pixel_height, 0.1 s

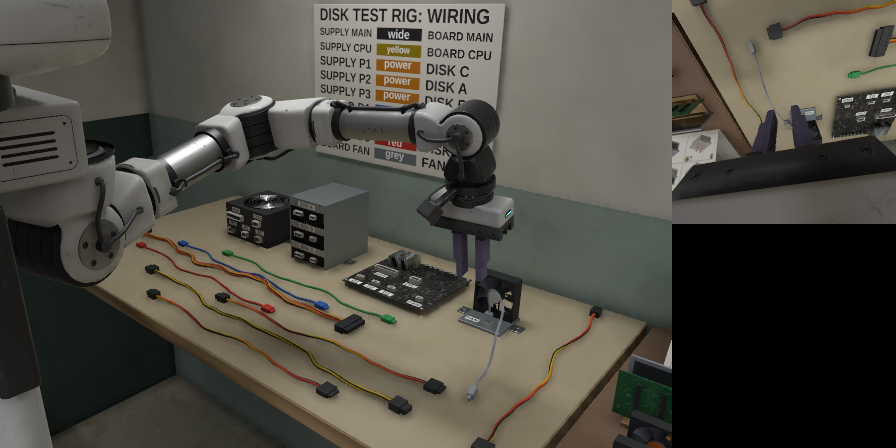R 205 377 836, 12 98 13, -78 1 62, 21. Base. Camera 549, 0 34 94, 100 0 0

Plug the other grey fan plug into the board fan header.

R485273168472497521500
